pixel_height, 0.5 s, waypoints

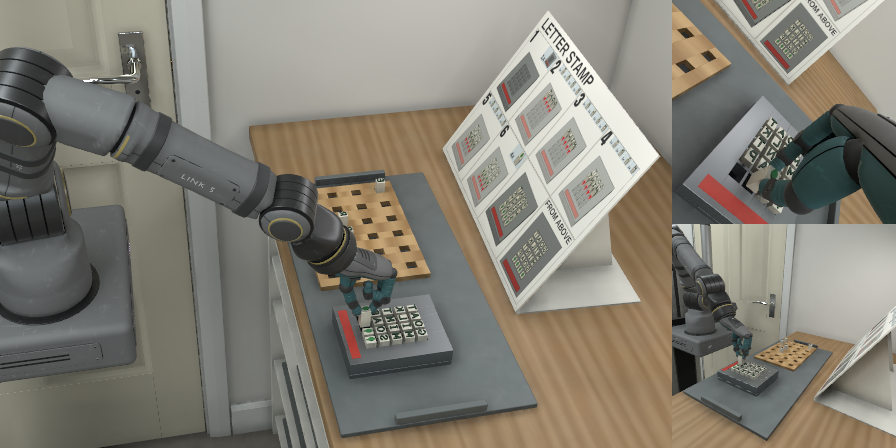R 66 838 869, 0 100 0, 98 0 19, 3, tips 13 27 104, 14 48 106, 6 38 53. Base. Camera 913, 2 63 78, 100 -3 0

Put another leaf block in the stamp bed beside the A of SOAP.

R367311066500503500497t501511497i501489496m500499501 B500500500
